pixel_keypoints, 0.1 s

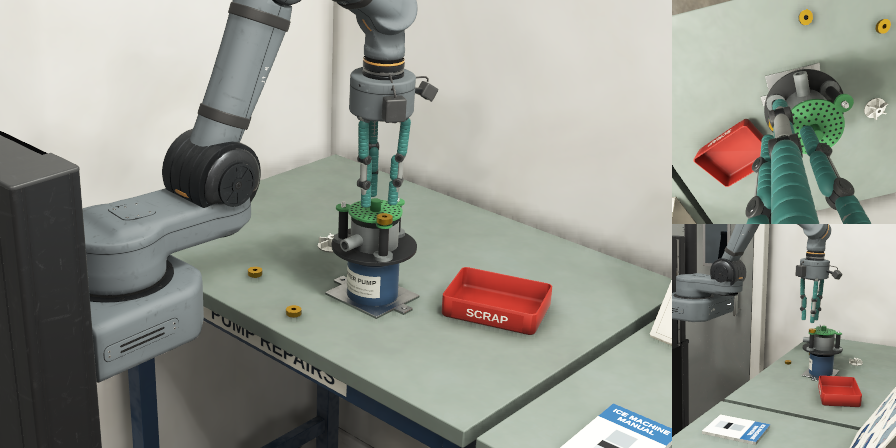R 66 -48 1785, -3 91 41, -97 -13 22, 36. Base. Camera 912, 2 -91 -42

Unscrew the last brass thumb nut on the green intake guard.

R551359504564470500533459507 B500500500
